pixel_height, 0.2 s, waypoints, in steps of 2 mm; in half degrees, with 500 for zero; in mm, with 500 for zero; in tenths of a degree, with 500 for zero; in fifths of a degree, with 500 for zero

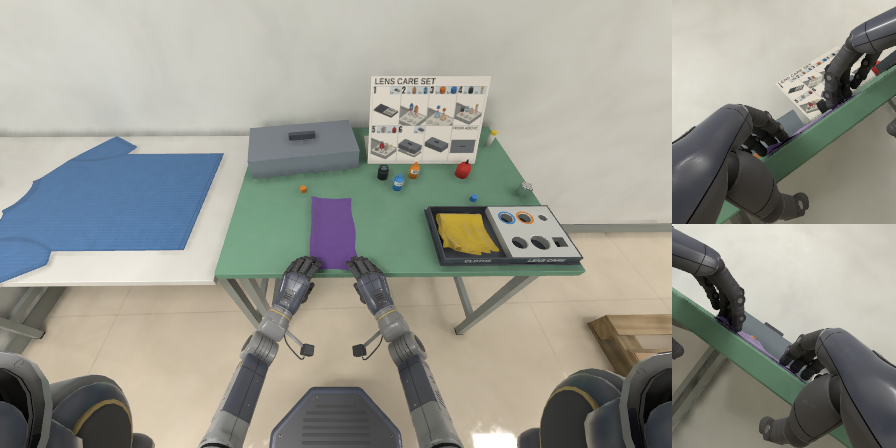R 52 679 349, -34 58 74, -25 -82 52, 61, tips 15 10 124, 21 87 125, 4 86 125, -13 84 121, -27 83 111. L -63 678 350, 35 57 74, -24 82 -52, 60, tips 15 -10 124, 21 -85 125, 4 -86 125, -13 -84 122, -28 -85 109. Base. Head 0 52. Camera 1499, 0 78 62, 100 0 0

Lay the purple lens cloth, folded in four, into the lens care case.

R353275410500500500492t500503500i500494500m500495500r500497500l499503498 L313274411500500500493t500497500i500505500m500505500r500502500l500502500 B500500500 E500499
